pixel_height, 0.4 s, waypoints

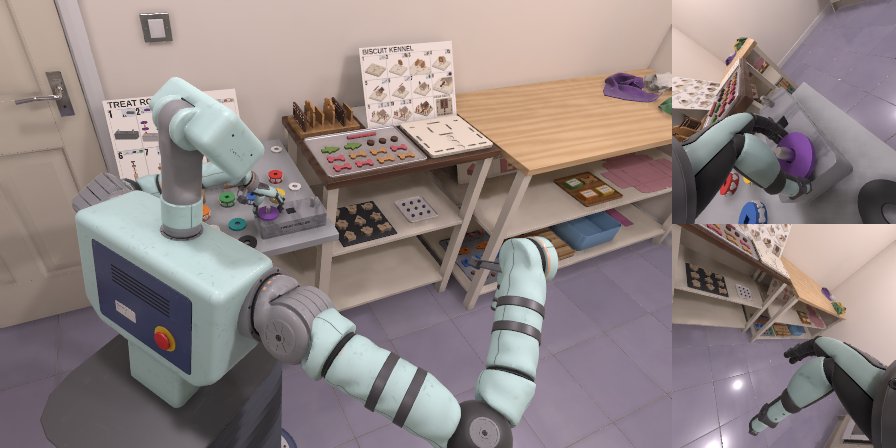R 396 675 600, 0 100 0, 53 0 85, 81, tips 13 -10 103, 18 89 104, 3 90 105. L -142 872 1045, -1 100 3, -88 0 -47, 62, tips 13 -3 104, 20 -78 105, 6 -78 105. Base. Camera 942, 5 65 75, 100 -8 0

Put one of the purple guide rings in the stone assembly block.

R501289268t500500500i500500500 L267211068500500500503t500501500i500497500m500497500 B500500500
